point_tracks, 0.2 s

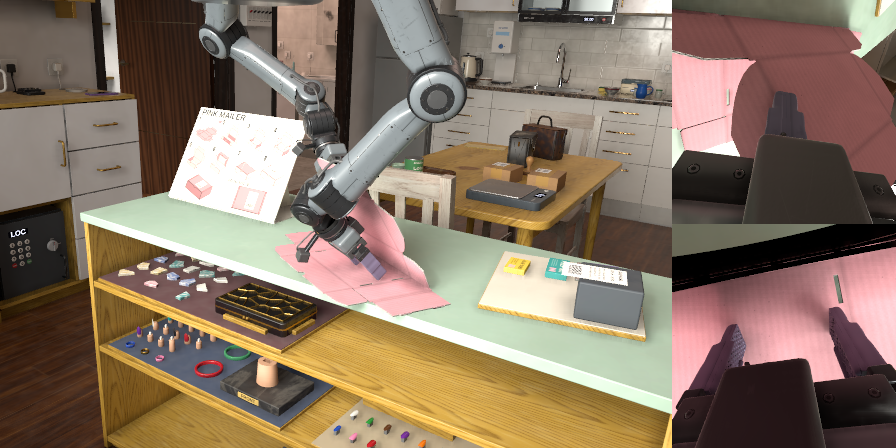R 70 90 1344, 57 62 53, 46 28 -84, 85. L 17 -64 1460, 29 90 -32, 38 -42 -83, 0. Base. Camera 509, 4 -95 -30
0: (335.4, 230.1, 1.280)
1: (354.9, 255.8, 1.388)
2: (379.0, 272.0, 1.300)
10: (328.1, 153.0, 1.499)
11: (343.8, 194.4, 1.452)
12: (340.5, 198.2, 1.468)
base: (0.000, 0.000, 0.000)

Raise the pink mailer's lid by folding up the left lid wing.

0: (335.8, 235.3, 1.283)
1: (353.9, 261.1, 1.391)
2: (378.5, 277.7, 1.304)
10: (342.7, 148.5, 1.521)
11: (358.5, 189.2, 1.474)
12: (355.1, 192.9, 1.491)
